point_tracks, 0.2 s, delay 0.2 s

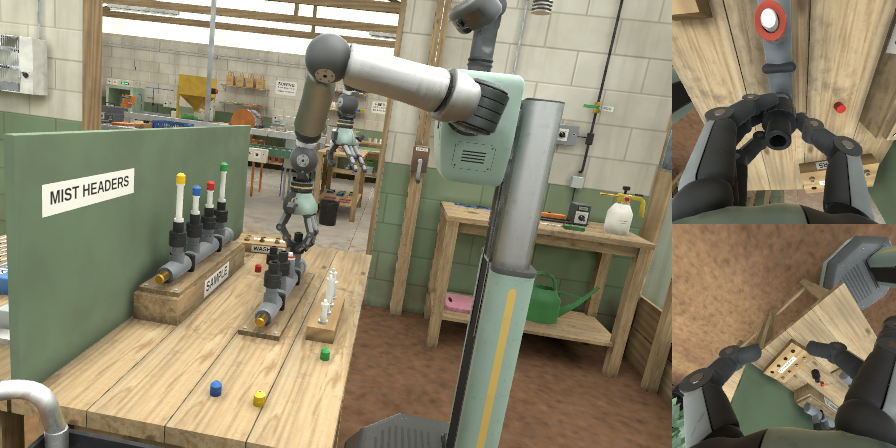R 14 -206 1799, -12 97 22, 69 24 -68, 47, tips 0 -33 129, 23 103 129, 0 31 130, -23 103 129. L -110 54 1353, -11 97 23, -96 -16 24, 30, tips 0 20 144, 23 -16 145, 0 -28 147, -23 -8 143. Base. Camera 483, 12 -97 -22
0: (343.0, 134.2, 1.772)
1: (332.6, 165.5, 1.822)
2: (345.2, 168.6, 1.776)
3: (0.000, -0.033, 0.129)
4: (0.023, 0.103, 0.129)
5: (0.000, 0.031, 0.130)
6: (-0.023, 0.103, 0.129)
10: (299.2, 199.9, 1.326)
11: (286.8, 240.8, 1.359)
12: (303.9, 243.9, 1.347)
13: (0.000, 0.020, 0.144)
14: (0.023, -0.016, 0.145)
15: (0.000, -0.028, 0.147)
16: (-0.023, -0.008, 0.143)
base: (0.000, 0.000, 0.000)

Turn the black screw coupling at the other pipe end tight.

0: (343.0, 134.3, 1.772)
1: (332.6, 165.6, 1.821)
2: (345.2, 168.6, 1.776)
10: (300.3, 200.3, 1.327)
11: (293.9, 240.9, 1.369)
12: (298.5, 244.6, 1.339)
13: (0.000, 0.000, 0.136)
14: (0.023, -0.009, 0.143)
15: (0.000, -0.004, 0.140)
16: (-0.023, -0.010, 0.144)
